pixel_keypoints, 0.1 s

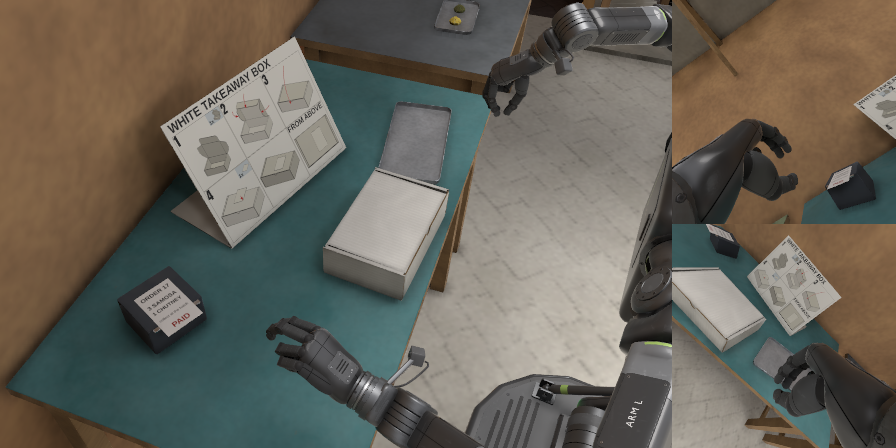R 359 -248 1414, 1 70 72, -98 -13 14, 6, tips 15 37 124, 23 57 125, 6 58 125, -10 40 66, -22 39 60. L -82 184 1021, -78 -3 63, 37 78 51, 30, tips 15 -24 125, 24 -69 125, 7 -69 126, -10 -40 66, -21 -39 60. Base. Camera 1065, -1 -69 -72

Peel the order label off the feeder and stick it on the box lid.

R673255500671329500656327500t500500500i500500500m500499500r500500500l500500500 L506694500453690499440660502t500500500r500500500l500500500 B508550453
